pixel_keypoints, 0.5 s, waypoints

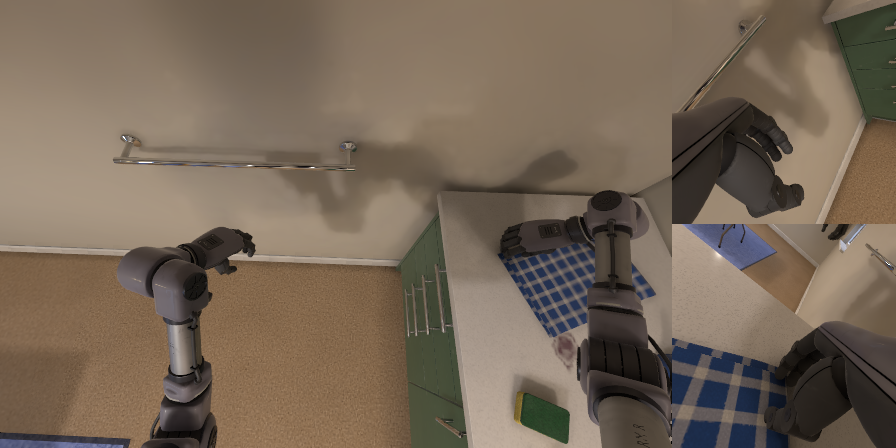R 494 82 754, 1 41 91, -100 -4 3, 32, tips 15 23 124, 23 70 125, 5 71 125, -13 71 122, -33 72 110. L -230 87 662, 0 41 91, -57 75 -33, 35, tips 15 -22 124, 23 -72 125, 5 -73 125, -13 -73 122, -33 -73 109. Base. Head 0 66. Camera 910, 0 -41 -91

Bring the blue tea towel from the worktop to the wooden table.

R707520505686544504670543504t500508498i499496499m500497499r501495500l501495500 L385527500395568498413537502t500500500i500500500m500500500r500500500l500500500 B500500500
